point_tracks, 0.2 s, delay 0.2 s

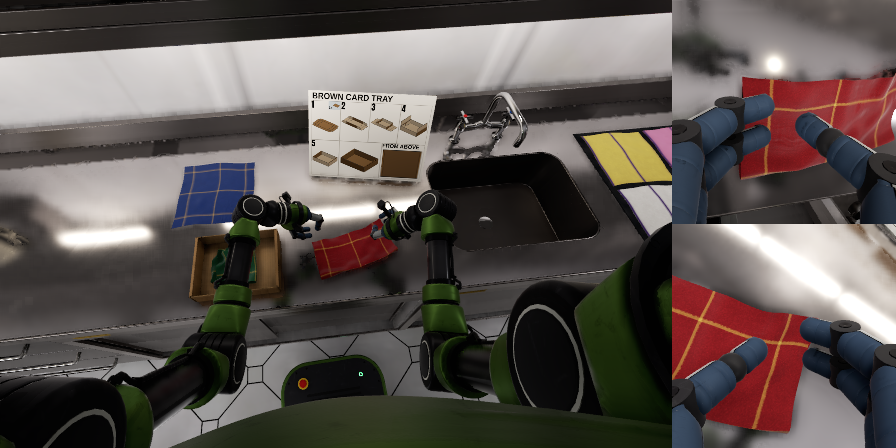R 138 -2 946, -25 -6 97, 70 -70 14, 22, tips 0 -20 145, 12 19 146, -12 20 147. L -74 17 937, 36 33 87, 88 -43 -20, 15, tips 0 17 146, 12 -15 146, -12 -16 146. Base. Camera 928, 0 -48 -88
0: (396.5, 224.8, 0.830)
1: (374.7, 227.1, 0.943)
2: (383.9, 217.6, 0.949)
3: (0.000, -0.020, 0.145)
4: (0.012, 0.019, 0.146)
5: (-0.012, 0.020, 0.147)
10: (292.4, 214.8, 0.832)
11: (316.0, 226.2, 0.934)
12: (306.2, 231.0, 0.940)
13: (0.000, 0.017, 0.146)
14: (0.012, -0.015, 0.146)
15: (-0.012, -0.016, 0.146)
base: (0.000, 0.000, 0.000)

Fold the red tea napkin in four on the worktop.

0: (395.6, 226.2, 0.826)
1: (373.7, 227.8, 0.939)
2: (383.3, 218.6, 0.945)
10: (293.4, 213.1, 0.832)
11: (317.0, 225.4, 0.932)
12: (307.0, 230.3, 0.939)
14: (0.012, -0.016, 0.146)
